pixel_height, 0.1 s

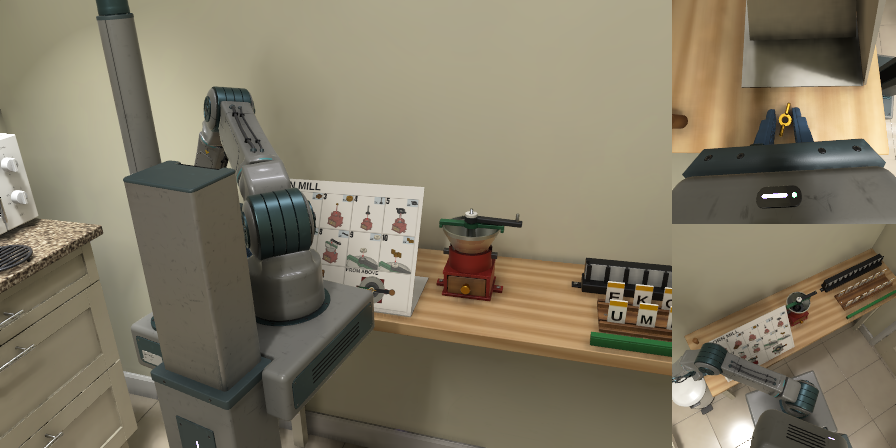R -273 708 1411, 55 82 -17, -28 -1 -96, 23. Base. Camera 727, -3 39 92, 100 6 0

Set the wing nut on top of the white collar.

R252263020500500500478
